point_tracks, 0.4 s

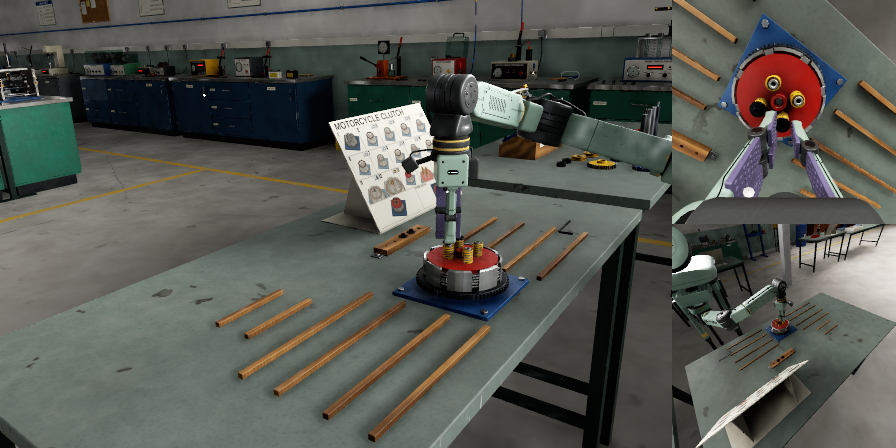R 207 14 1044, 4 95 31, -8 31 -95, 18. Base. Camera 468, -4 -95 -31
0: (449.4, 166.0, 1.007)
1: (446.9, 227.1, 1.062)
2: (449.1, 233.8, 1.026)
base: (0.000, 0.000, 0.000)

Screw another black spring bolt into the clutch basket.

0: (449.8, 166.8, 1.007)
1: (444.9, 228.9, 1.057)
2: (452.3, 233.3, 1.033)
